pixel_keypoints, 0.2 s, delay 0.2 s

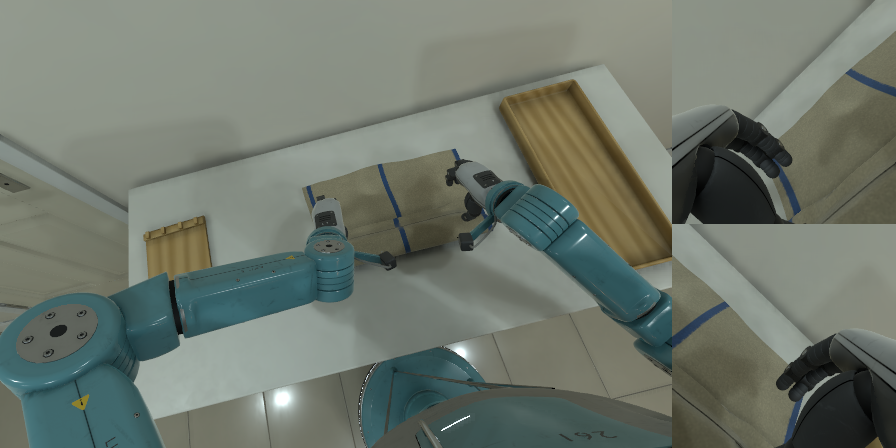R 244 -51 661, 8 26 96, -24 -93 27, 61, tips 15 9 125, 21 85 125, 4 85 125. L -2 12 666, 8 27 96, 23 93 -28, 59, tips 15 -10 125, 21 -84 125, 4 -84 125. Base. Camera 1542, -10 -35 -93

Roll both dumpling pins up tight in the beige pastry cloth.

R650471446634531466616445456t500479499i500519499m500522500 L507525443516577464502488455t500523499i500481500m500477500 B500500500
